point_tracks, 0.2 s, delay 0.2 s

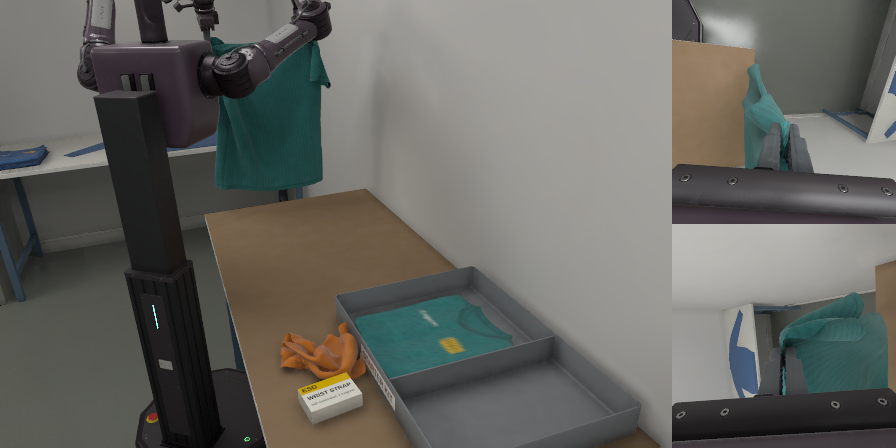R -108 -701 2034, 6 33 94, 26 91 -33, 3. L -460 -644 1942, -6 73 68, -31 -66 68, 8. Base. Camera 1645, -5 -91 -40
0: (302.5, 14.6, 1.921)
1: (305.5, 34.2, 2.038)
2: (306.9, 39.1, 2.030)
10: (203.2, 10.4, 1.860)
11: (206.2, 42.1, 1.951)
12: (207.4, 45.4, 1.932)
base: (0.000, 0.000, 0.000)

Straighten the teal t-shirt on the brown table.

0: (302.3, 15.1, 1.925)
1: (305.3, 34.7, 2.042)
2: (306.8, 39.5, 2.034)
10: (203.2, 10.7, 1.864)
11: (206.1, 42.3, 1.955)
12: (207.3, 45.7, 1.936)
